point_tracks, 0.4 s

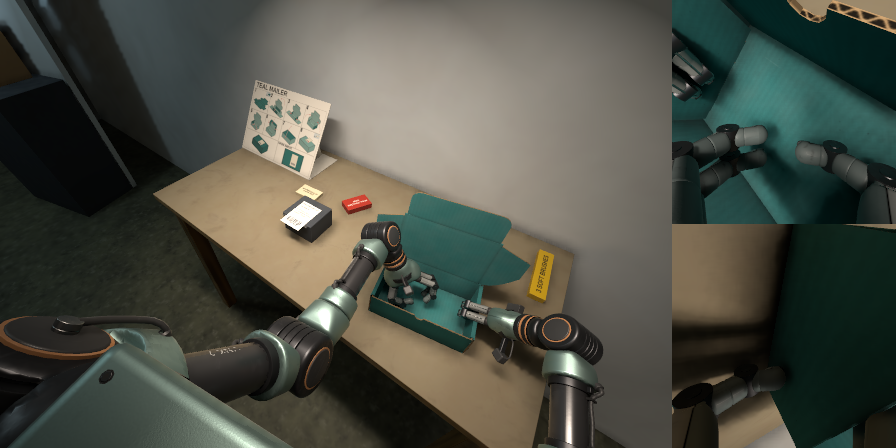R 343 232 723, -30 11 95, -86 -47 -21, 8, tips 0 -8 122, 12 20 129, -12 15 133. L 219 208 752, 49 76 42, -87 43 24, 23, tips 0 18 126, 12 -22 130, -12 -22 131. Base. Camera 694, 0 -71 -71
0: (510.9, 324.2, 0.609)
1: (473.3, 315.7, 0.726)
2: (465.1, 311.3, 0.720)
3: (0.000, -0.008, 0.122)
4: (0.012, 0.020, 0.129)
5: (-0.012, 0.015, 0.133)
10: (399.5, 269.7, 0.701)
11: (409.8, 303.9, 0.757)
12: (425.0, 298.1, 0.746)
13: (0.000, 0.018, 0.126)
14: (0.012, -0.022, 0.130)
15: (-0.012, -0.022, 0.131)
base: (0.000, 0.000, 0.000)

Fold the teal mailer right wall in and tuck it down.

0: (507.0, 327.1, 0.616)
1: (471.0, 316.7, 0.734)
2: (461.8, 312.4, 0.727)
3: (0.000, -0.010, 0.123)
4: (0.012, 0.022, 0.129)
5: (-0.012, 0.017, 0.133)
10: (396.4, 274.9, 0.718)
11: (405.1, 309.4, 0.773)
12: (425.5, 301.4, 0.758)
13: (0.000, 0.035, 0.132)
15: (-0.012, -0.022, 0.130)
